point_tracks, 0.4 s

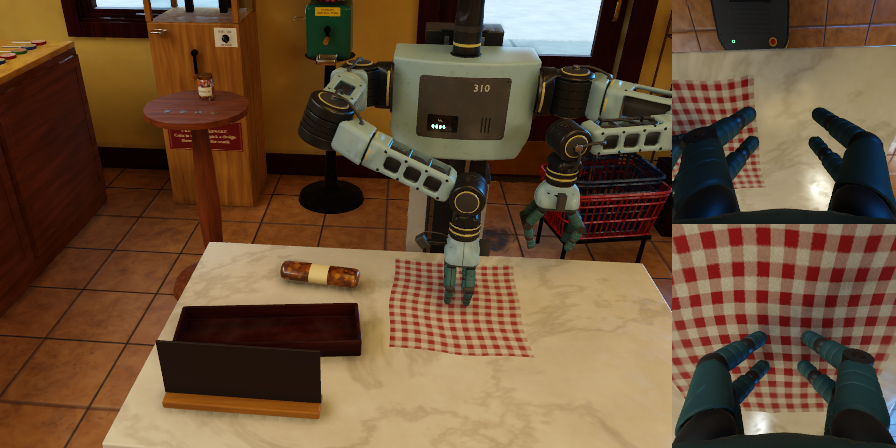R 247 136 1234, 0 87 50, 14 -49 86, 36, tips 19 -26 131, 19 26 131, -19 23 131, -19 -25 131. L 442 32 1258, 0 87 50, 99 7 -12, 57, tips 19 37 131, 19 -37 131, -19 -37 131, -19 37 131. Base. Camera 1606, 0 -87 -50
0: (462.0, 239.6, 1.175)
1: (456.3, 298.0, 1.211)
2: (455.4, 281.9, 1.258)
3: (0.019, -0.026, 0.131)
4: (0.019, 0.026, 0.131)
5: (-0.019, 0.023, 0.131)
6: (-0.019, -0.025, 0.131)
10: (557.8, 186.4, 1.198)
11: (566.7, 239.6, 1.253)
12: (528.3, 237.0, 1.263)
13: (0.019, 0.037, 0.131)
14: (0.019, -0.037, 0.131)
15: (-0.019, -0.037, 0.131)
16: (-0.019, 0.037, 0.131)
base: (0.000, 0.000, 0.000)

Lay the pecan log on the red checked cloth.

0: (448.1, 222.3, 1.163)
1: (442.9, 288.9, 1.179)
2: (442.3, 259.8, 1.268)
3: (0.019, -0.051, 0.131)
4: (0.019, 0.051, 0.131)
5: (-0.019, 0.050, 0.131)
6: (-0.019, -0.051, 0.131)
10: (557.9, 186.5, 1.198)
11: (566.9, 239.6, 1.253)
12: (528.2, 237.0, 1.263)
